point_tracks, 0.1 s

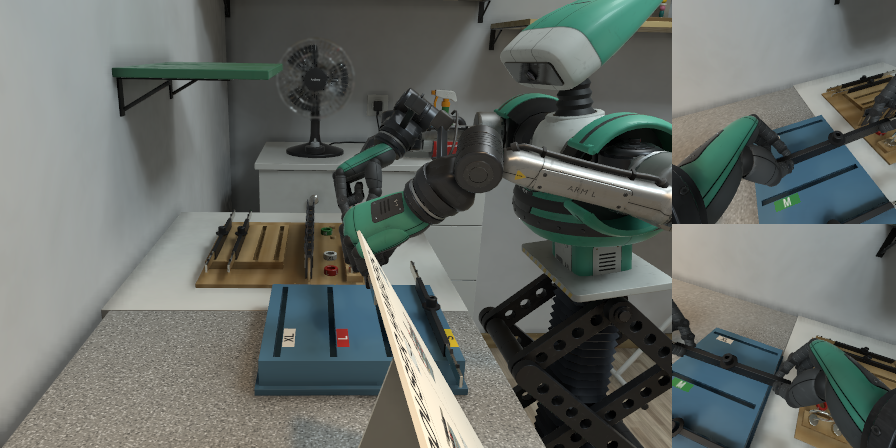R 35 -6 922, 0 99 -16, -100 0 -3, 0, tips 18 39 124, 21 56 125, 7 45 63, -10 43 56, -22 42 51. L 41 52 746, -3 68 73, 100 0 4, 0, tips 14 -37 124, 16 -54 126, 6 -45 63, -10 -42 56, -22 -42 51. Base. Camera 421, 2 -95 -30
0: (355.9, 148.5, 0.941)
1: (362.5, 219.3, 0.922)
2: (350.3, 219.3, 0.922)
3: (0.018, 0.039, 0.124)
4: (0.021, 0.056, 0.125)
5: (0.007, 0.045, 0.063)
6: (-0.010, 0.043, 0.056)
7: (-0.022, 0.042, 0.051)
10: (373.6, 197.4, 0.659)
11: (373.7, 262.3, 0.747)
12: (358.7, 262.3, 0.746)
13: (0.014, -0.037, 0.124)
14: (0.016, -0.054, 0.126)
15: (0.006, -0.045, 0.063)
16: (-0.010, -0.042, 0.056)
17: (-0.022, -0.042, 0.051)
base: (0.000, 0.000, 0.000)

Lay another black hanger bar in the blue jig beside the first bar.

0: (369.6, 166.4, 0.910)
1: (377.0, 240.0, 0.891)
2: (364.4, 240.0, 0.890)
3: (0.021, 0.059, 0.116)
4: (0.020, 0.036, 0.116)
5: (0.007, 0.044, 0.063)
6: (-0.010, 0.043, 0.055)
7: (-0.021, 0.041, 0.052)
10: (395.1, 225.6, 0.629)
11: (393.2, 289.8, 0.717)
12: (377.5, 289.8, 0.716)
13: (0.019, -0.058, 0.116)
14: (0.020, -0.033, 0.116)
15: (0.006, -0.044, 0.063)
16: (-0.011, -0.042, 0.056)
